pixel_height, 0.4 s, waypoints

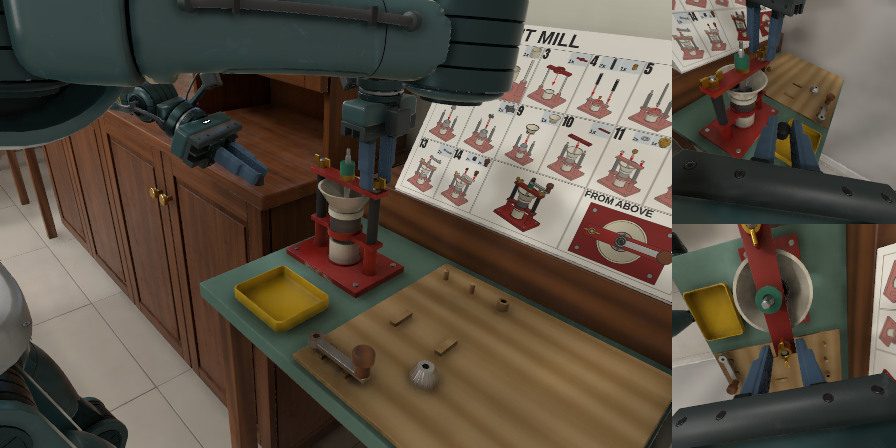R 70 282 686, 1 100 -1, 73 0 69, 30. L -116 286 702, 82 42 -38, -42 -1 -91, 17. Base. Camera 466, 2 47 88, 100 -3 0

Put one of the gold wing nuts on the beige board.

R375177184500500500470 L254172179500500500483 B500500500
